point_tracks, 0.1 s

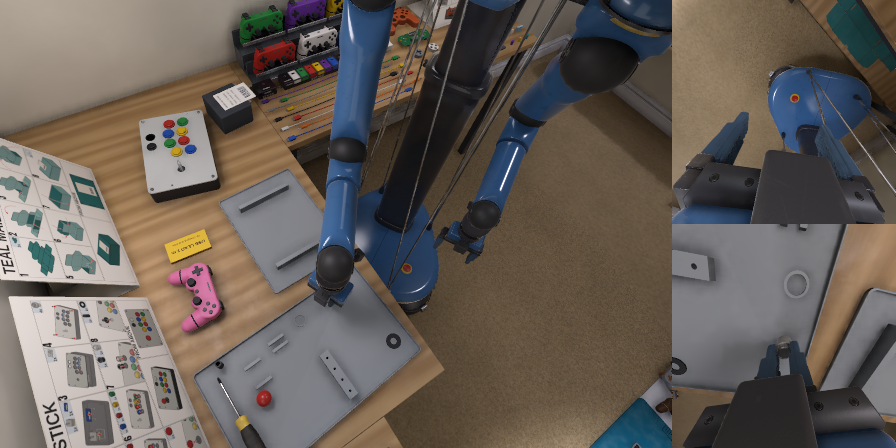R -21 186 935, -8 47 88, -84 -51 19, 18. L 360 83 1142, -8 47 88, -89 -43 15, 94. Base. Camera 1734, 8 -47 -88
0: (330.2, 280.9, 0.830)
1: (333.0, 300.9, 0.932)
2: (320.6, 292.7, 0.939)
10: (467.2, 232.6, 1.037)
11: (434.6, 241.9, 1.151)
12: (469.3, 258.4, 1.133)
base: (0.000, 0.000, 0.000)

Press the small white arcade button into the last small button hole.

0: (330.5, 279.4, 0.821)
1: (331.9, 298.9, 0.924)
2: (322.1, 292.4, 0.929)
